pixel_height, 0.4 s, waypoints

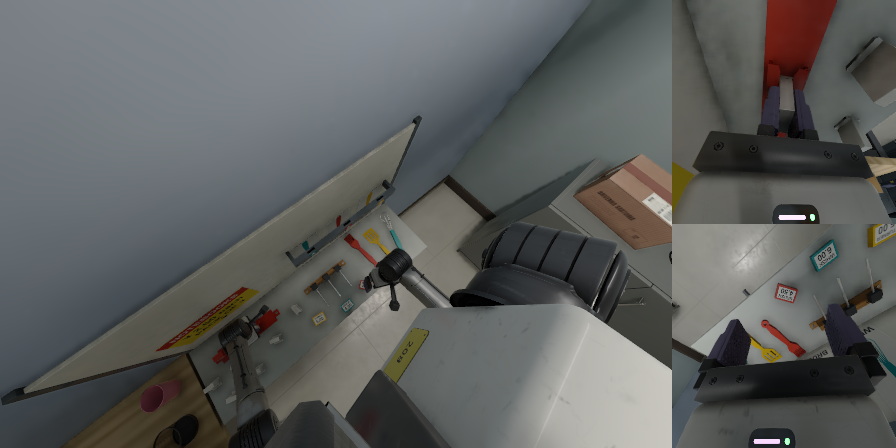R 159 827 93, -10 97 -20, -96 -14 -24, 94. L -334 991 -71, 0 100 0, 62 0 -78, 14. Base. Camera 1036, 0 93 36, 100 0 0

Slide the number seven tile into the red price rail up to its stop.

R379282209 L238340045500500500486 B500500500
